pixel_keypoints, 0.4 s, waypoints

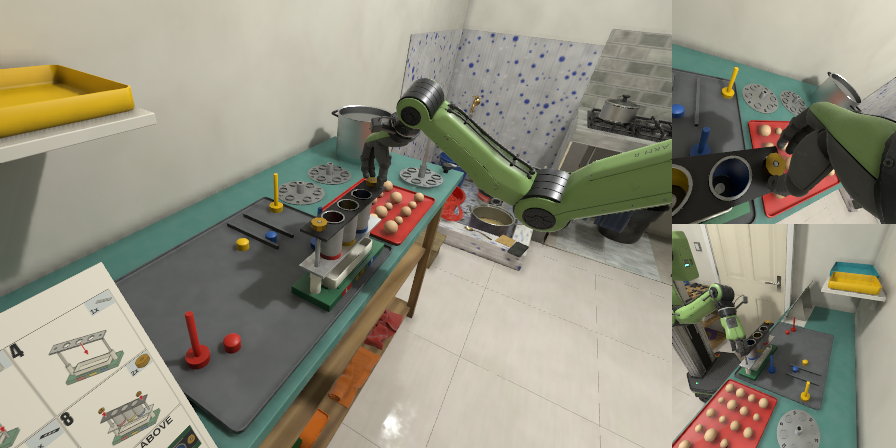R 88 -107 816, -7 83 55, -32 -54 78, 39, tips 15 19 124, 24 73 125, 7 72 125, -10 40 66. Base. Camera 545, 7 -83 -55

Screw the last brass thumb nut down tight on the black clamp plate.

R528352494528436499517421490t500505500i501500500m500499500r500500500 B500500500
